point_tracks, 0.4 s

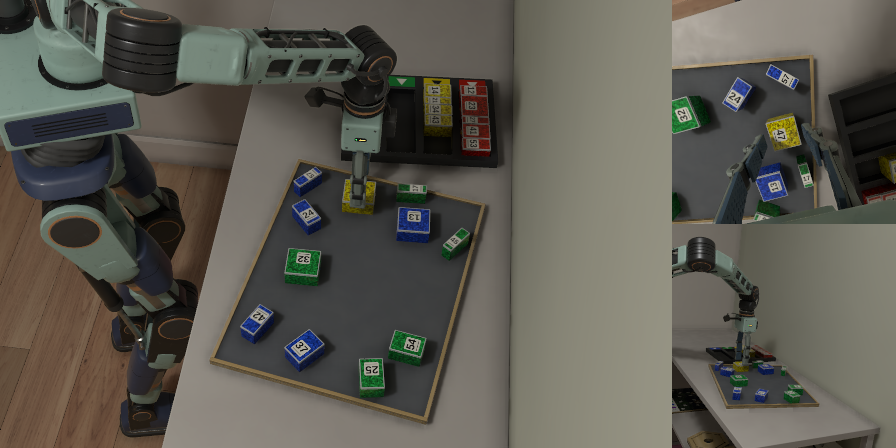R 40 -72 1610, -2 61 79, 11 -78 61, 62. Base. Camera 1288, 2 -62 -79
0: (361.7, 130.7, 1.515)
1: (356.7, 198.8, 1.585)
2: (361.2, 161.8, 1.635)
base: (0.000, 0.000, 0.000)

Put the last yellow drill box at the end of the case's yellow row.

0: (361.6, 137.5, 1.528)
1: (356.9, 203.0, 1.599)
2: (360.9, 169.6, 1.645)
